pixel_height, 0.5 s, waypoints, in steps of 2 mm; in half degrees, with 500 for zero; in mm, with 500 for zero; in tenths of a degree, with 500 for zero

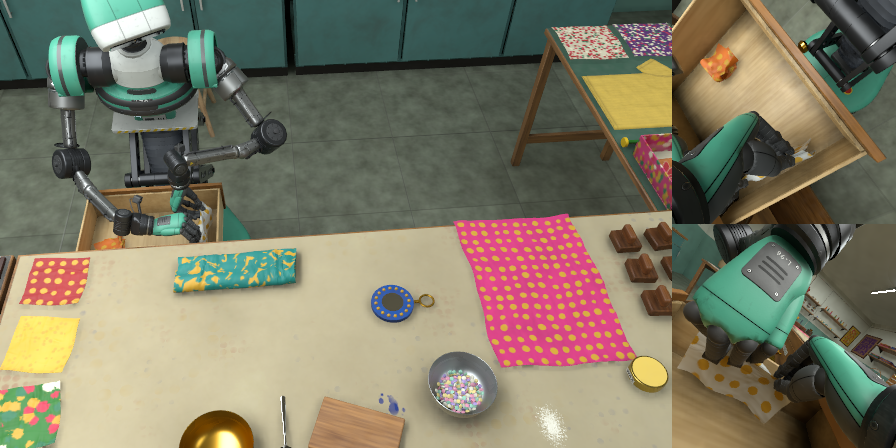R -410 1463 1247, 59 80 7, 80 -60 8, 0, tips 15 37 125, 21 49 125, 4 47 126, -13 47 122, -28 49 110. L -420 1465 1355, 60 80 7, 80 -60 8, 0, tips 16 -36 126, 22 -49 125, 5 -49 126, -13 -47 122, -27 -49 110. Base. Camera 2270, 1 75 66, 100 -1 0

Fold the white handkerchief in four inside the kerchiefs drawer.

R196233403500500493501t501513496i499492497m500498498r500500500l500500500 L198208403501500494500t501484495i499507497m500504498r500499500l500500500 B500500500
